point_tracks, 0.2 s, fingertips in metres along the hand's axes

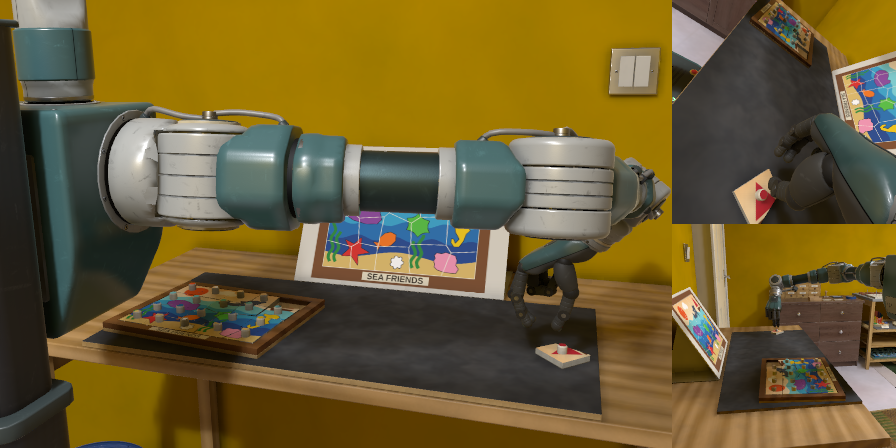R 302 139 991, 1 97 22, -84 -11 54, 25, tips 15 27 124, 23 67 125, 7 67 125, -10 40 66, -21 39 59. Base. Camera 432, -2 -97 -23
0: (546.2, 238.6, 0.964)
1: (557.3, 321.1, 0.979)
2: (526.5, 315.4, 1.003)
3 thumb: (0.015, 0.027, 0.124)
4 index: (0.023, 0.067, 0.125)
5 middle: (0.007, 0.067, 0.125)
6 ring: (-0.010, 0.040, 0.066)
7 little: (-0.021, 0.039, 0.059)
base: (0.000, 0.000, 0.000)

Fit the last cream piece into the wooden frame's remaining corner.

0: (564.3, 247.1, 0.956)
1: (576.2, 330.3, 0.970)
2: (544.1, 324.4, 0.995)
3 thumb: (0.015, 0.026, 0.124)
4 index: (0.024, 0.067, 0.125)
